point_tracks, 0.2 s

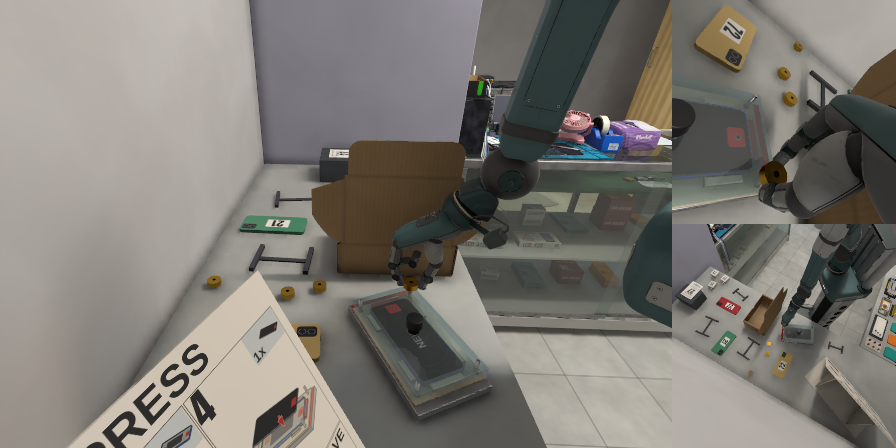R 130 98 644, -1 88 48, -95 -16 28, 10, tips 14 29 125, 16 64 125, 7 45 69. Base. Camera 452, 1 -87 -49
0: (418.4, 218.3, 0.586)
1: (419.2, 281.5, 0.639)
2: (401.7, 278.0, 0.648)
3: (0.014, 0.029, 0.125)
4: (0.016, 0.064, 0.125)
5: (0.007, 0.045, 0.069)
base: (0.000, 0.000, 0.000)

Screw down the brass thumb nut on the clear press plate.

0: (418.3, 218.2, 0.586)
1: (420.8, 281.7, 0.639)
2: (400.2, 277.5, 0.649)
3: (0.015, 0.025, 0.124)
4: (0.015, 0.068, 0.125)
